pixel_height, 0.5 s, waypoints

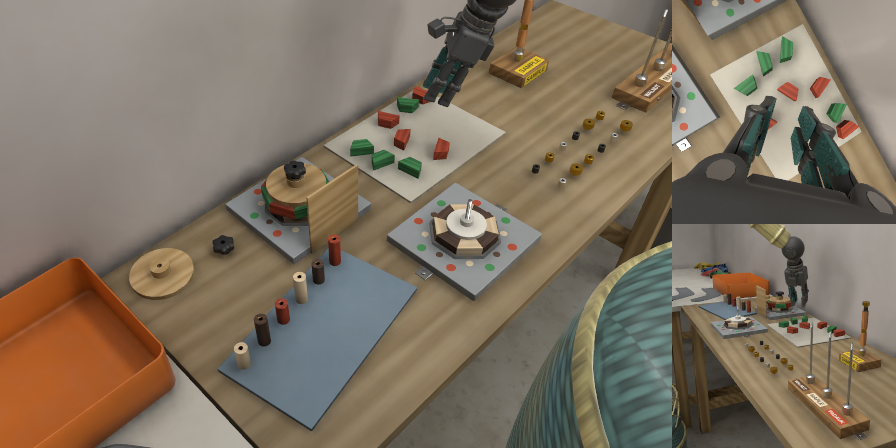R 186 717 1071, -36 93 2, 5 0 100, 33. Camera 865, -2 71 70, 100 2 0

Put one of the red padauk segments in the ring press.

R387097077505537517500
